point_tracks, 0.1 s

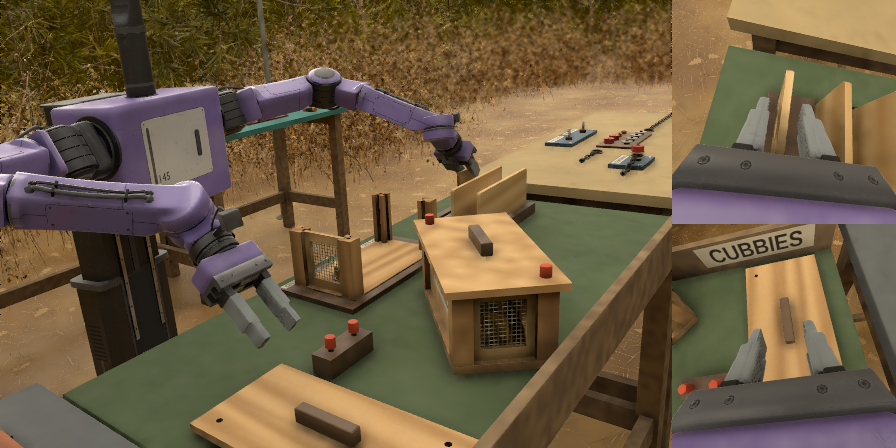R -82 138 816, 63 73 -26, -63 28 -72, 46. L 363 -146 1678, 52 45 73, 77 13 -63, 36. Base. Camera 528, -8 -95 -31
0: (221.5, 258.9, 0.847)
1: (290.5, 316.4, 0.839)
2: (255.6, 336.6, 0.792)
10: (450.5, 146.5, 1.591)
11: (476.3, 170.8, 1.661)
12: (457.9, 169.2, 1.696)
base: (0.000, 0.000, 0.000)

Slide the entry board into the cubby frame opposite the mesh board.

0: (221.2, 258.9, 0.847)
1: (290.3, 316.4, 0.839)
2: (255.3, 336.6, 0.791)
10: (450.6, 150.1, 1.594)
11: (476.5, 174.2, 1.664)
12: (458.1, 172.5, 1.700)
